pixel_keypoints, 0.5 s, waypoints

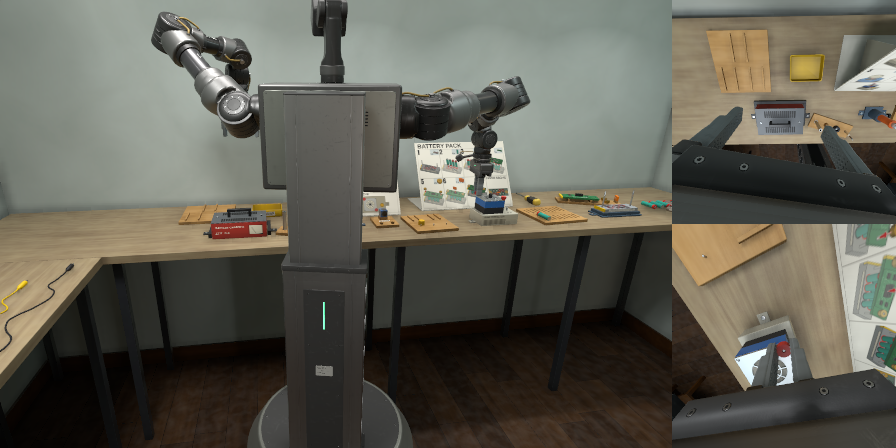R 561 -127 1685, -1 94 34, -5 -33 94, 18. L -354 -338 1591, 0 94 34, 100 3 -8, 110. Base. Camera 1356, 0 -94 -34

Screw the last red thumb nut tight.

R643406500638451507641450493 L403314500 B500500500
